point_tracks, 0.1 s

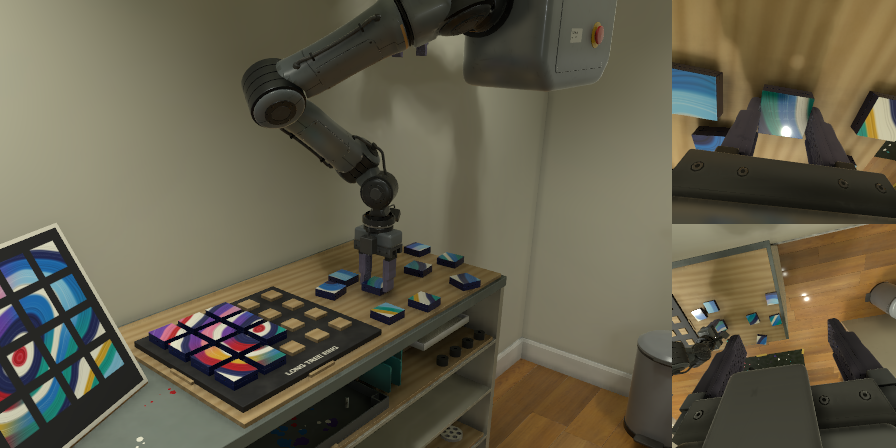R 186 -435 1586, -1 95 31, 66 -22 71, 94. L 89 127 1375, -1 95 31, 78 19 -59, 49. Base. Camera 577, 1 -95 -31
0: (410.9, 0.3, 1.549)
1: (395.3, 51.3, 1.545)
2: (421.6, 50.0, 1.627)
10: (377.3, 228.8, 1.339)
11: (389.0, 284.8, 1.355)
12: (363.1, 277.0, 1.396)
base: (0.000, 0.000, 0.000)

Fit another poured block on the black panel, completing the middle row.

0: (410.8, 0.2, 1.549)
1: (395.2, 51.2, 1.545)
2: (421.5, 50.0, 1.627)
10: (376.1, 220.6, 1.328)
11: (386.5, 276.4, 1.348)
12: (363.0, 270.2, 1.381)
